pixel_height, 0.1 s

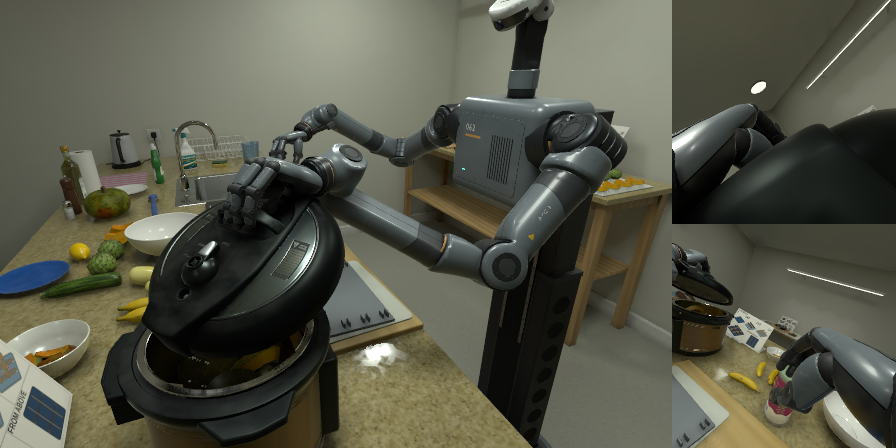R -158 278 1124, -11 84 -53, -70 -44 -56, 27, tips 17 25 124, 25 68 125, 6 68 125, -13 40 67. L -145 193 491, -52 58 -63, 37 82 44, 0, tips 18 -40 121, 24 -51 123, 6 -47 121, -12 -45 118. Base. Camera 598, -1 39 92, 100 2 0

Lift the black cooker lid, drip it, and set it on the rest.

R286165321500500500501t500500500i500500500r500500499 L248202422509506493500t503473487i498517491m500505497r500504498 B500500500
